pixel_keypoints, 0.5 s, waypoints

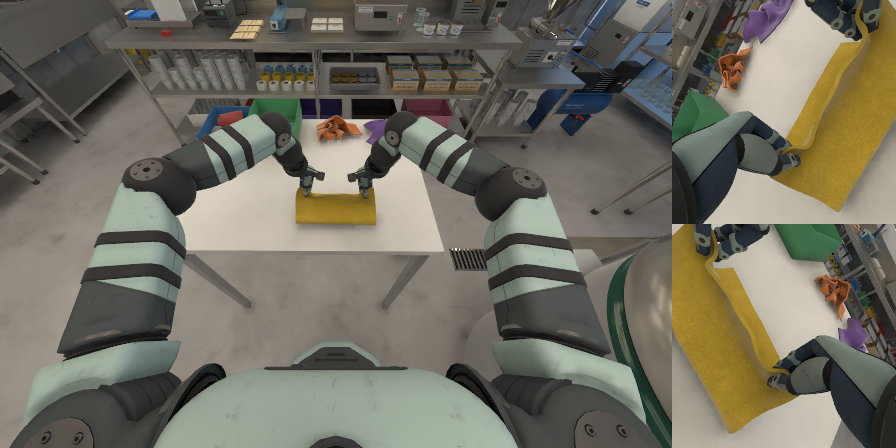R 89 -96 703, 5 74 67, -25 -64 72, 0, tips 13 32 106, 18 44 106, 3 41 106, -10 38 102. L -88 -101 706, -6 74 67, -25 64 -73, 0, tips 11 -29 105, 14 -41 105, 3 -41 106, -11 -38 102. Base. Head 0 56. Camera 1411, 0 -55 -83

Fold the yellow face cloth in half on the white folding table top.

R525401583527456555525451556t502523491i498487494m501492496r500501500 L473399584471454557473450558t504479492i502511496m501506497r500499500 B500500500
